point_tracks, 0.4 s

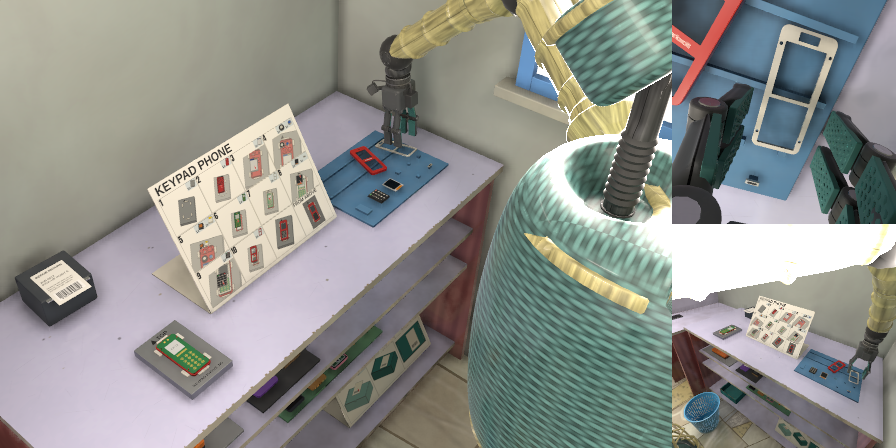R 170 -238 2118, 8 81 59, 61 -51 61, 57. Camera 1264, 1 -76 -65
0: (397.8, 91.9, 2.048)
1: (391.2, 139.4, 2.094)
2: (407.7, 126.5, 2.142)

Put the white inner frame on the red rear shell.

0: (394.7, 93.4, 2.067)
1: (388.2, 140.4, 2.113)
2: (404.6, 127.7, 2.160)
